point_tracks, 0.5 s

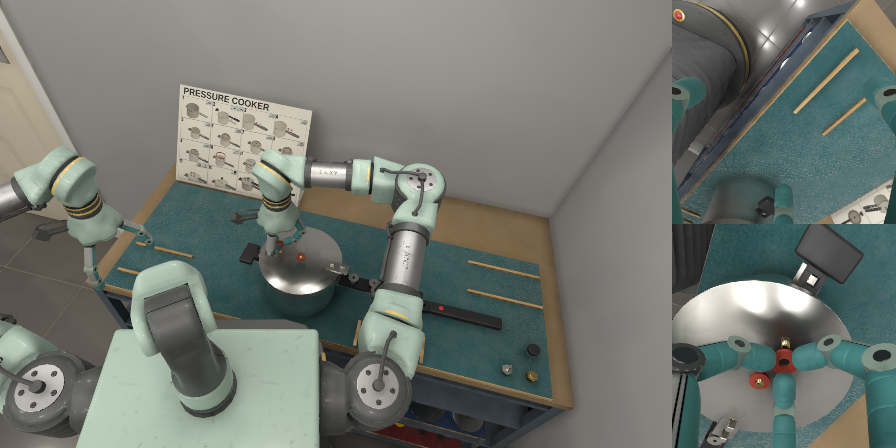R -135 50 989, -7 64 76, 27 -72 63, 15, tips 0 -15 133, 14 8 133, -13 8 133. L -477 67 882, -7 64 76, -84 -46 31, 130, tips 0 73 147, 63 -36 147, -63 -37 147. Base. Camera 976, 7 -64 -76
0: (276.8, 210.4, 0.898)
1: (276.2, 249.1, 0.978)
2: (281.4, 238.1, 1.001)
3: (0.000, -0.015, 0.133)
4: (0.014, 0.008, 0.133)
5: (-0.013, 0.008, 0.133)
10: (91.2, 217.6, 0.790)
11: (89.9, 237.7, 0.905)
12: (136.7, 271.2, 0.859)
13: (0.000, 0.073, 0.147)
14: (0.063, -0.036, 0.147)
15: (-0.063, -0.037, 0.147)
base: (0.000, 0.000, 0.000)

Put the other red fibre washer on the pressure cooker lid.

0: (278.0, 215.6, 0.914)
1: (277.4, 253.2, 0.995)
2: (282.3, 242.6, 1.017)
3: (0.000, 0.007, 0.114)
4: (-0.017, -0.008, 0.099)
5: (0.017, -0.009, 0.100)
10: (91.2, 217.6, 0.790)
11: (89.7, 237.6, 0.905)
12: (136.8, 271.3, 0.859)
14: (0.063, -0.037, 0.147)
